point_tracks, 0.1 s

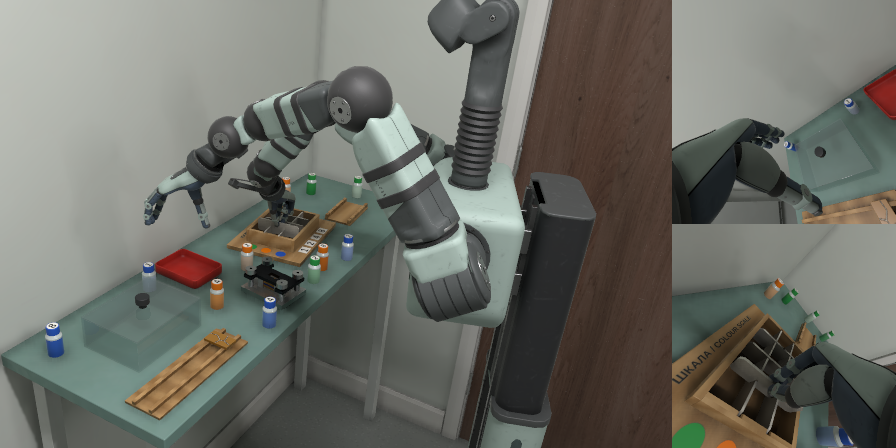R -147 -7 1685, -7 88 48, 49 -39 78, 0, tips 12 32 105, 20 42 105, 6 44 105, -8 37 47. L -288 -8 1203, -8 89 45, 99 13 -10, 81, tips 13 10 103, 18 -89 104, 3 -89 105, -11 -90 102. Base. Camera 825, 8 -89 -45
0: (279.0, 178.0, 1.627)
1: (275.6, 221.8, 1.677)
2: (280.0, 218.9, 1.692)
3: (0.012, 0.032, 0.105)
4: (0.020, 0.042, 0.105)
5: (0.006, 0.044, 0.105)
6: (-0.008, 0.037, 0.047)
10: (176.5, 157.6, 1.150)
11: (205.0, 222.3, 1.198)
12: (152.4, 215.0, 1.208)
13: (0.013, 0.010, 0.103)
14: (0.018, -0.089, 0.104)
15: (0.003, -0.089, 0.105)
16: (-0.011, -0.090, 0.102)
base: (0.000, 0.000, 0.000)

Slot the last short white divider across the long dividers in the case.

0: (278.8, 180.2, 1.630)
1: (275.4, 223.9, 1.680)
2: (279.7, 220.9, 1.695)
3: (0.015, 0.044, 0.101)
4: (0.020, 0.041, 0.104)
5: (0.005, 0.040, 0.103)
10: (176.5, 157.5, 1.150)
11: (205.1, 222.2, 1.198)
12: (152.5, 215.0, 1.208)
